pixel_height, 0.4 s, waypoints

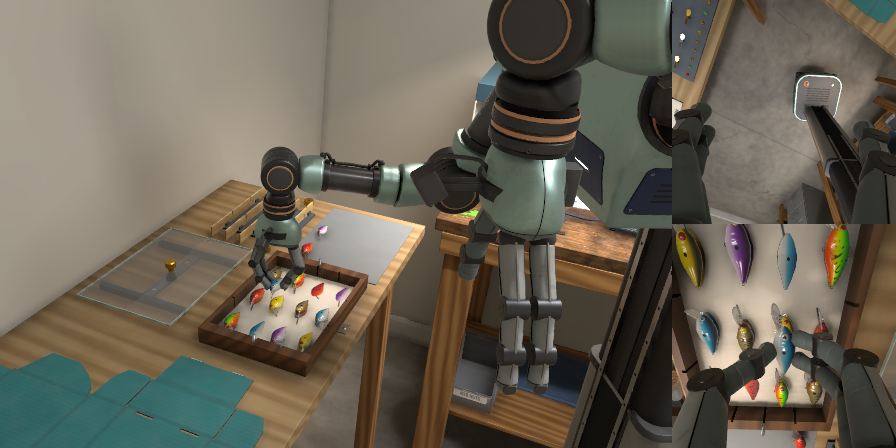R -70 694 1073, 0 100 0, -96 0 29, 12, tips 0 -15 145, 12 14 146, -12 14 146. L 150 303 439, 0 100 0, -9 0 100, 126, tips 0 75 145, 12 -74 147, -12 -74 147. Base. Camera 763, 3 46 89, 100 -7 0

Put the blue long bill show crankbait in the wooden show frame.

R257307054500501500488t500511495i500492497m500491497 L492313460500500500500 B500500500
